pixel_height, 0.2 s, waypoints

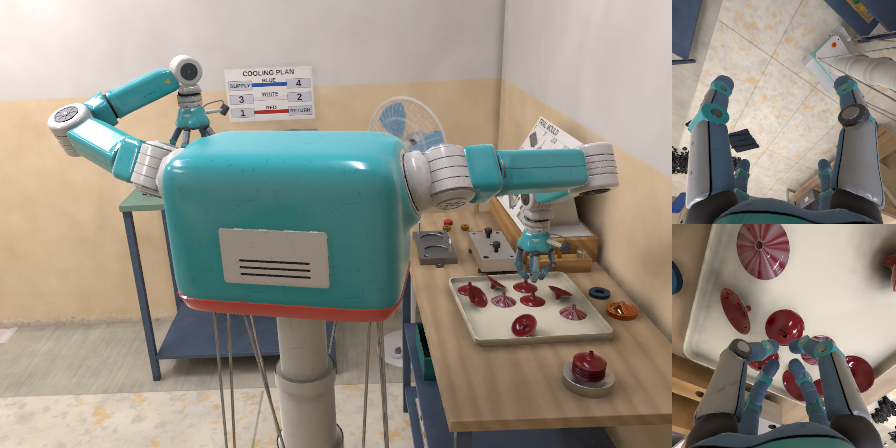R 469 719 1407, 1 100 0, -98 1 20, 20, tips 0 -17 123, 17 0 123, 0 17 123, -17 0 123. L -370 399 1515, 0 100 0, 98 0 -21, 126, tips 0 73 123, 73 0 123, 0 -73 123, -73 0 123. Base. Camera 796, -2 37 93, 100 5 0

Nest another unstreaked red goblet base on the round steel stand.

R533275074500500500501t500500500i500500500m500500500r500500500 L196155398 B500500500
